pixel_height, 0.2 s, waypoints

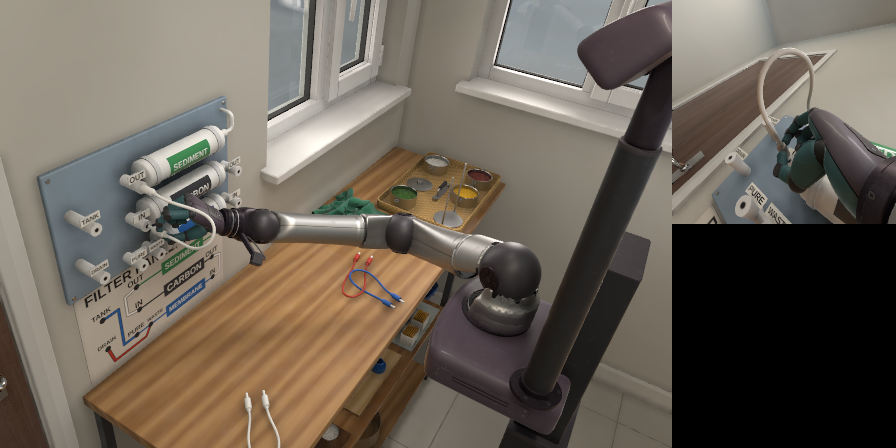R -297 692 932, -91 26 -34, -15 -94 -31, 4, tips 18 33 107, 19 58 109, 7 45 63, -10 43 56, -22 42 51. Camera 1108, 5 57 82, 100 -9 0

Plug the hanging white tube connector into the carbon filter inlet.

R155231415500499499496t501515491i503483489m500499501r500500500l501500500
